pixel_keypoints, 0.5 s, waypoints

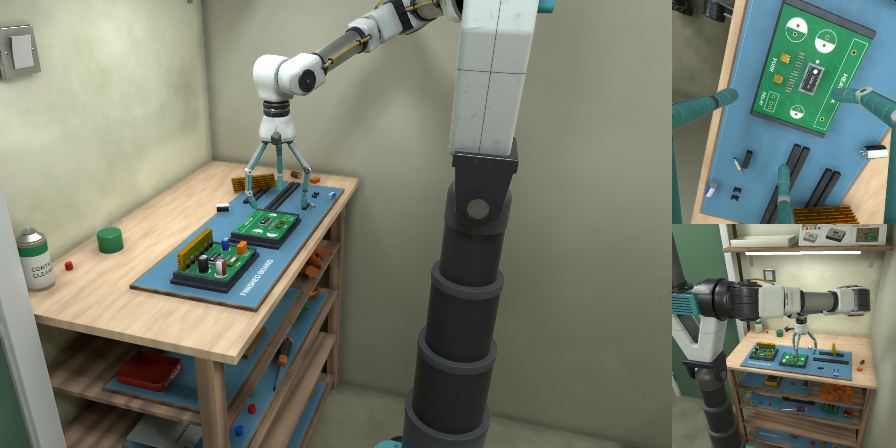R -135 -62 1289, -1 90 43, -90 -20 39, 118, tips 0 -64 199, 57 33 199, -57 33 200. Base. Camera 567, 3 -91 -42

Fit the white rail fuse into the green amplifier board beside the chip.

R454382529474453545437450513t500524494i480488497m520488498 B500500499
